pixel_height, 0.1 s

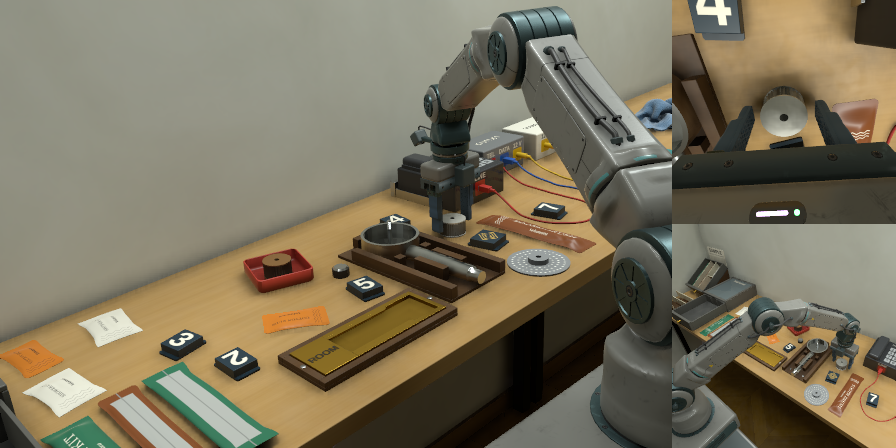R 174 543 1311, 1 100 1, 77 -1 63, 68. Camera 571, -3 38 93, 100 8 0

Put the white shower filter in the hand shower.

R451218027500500500478
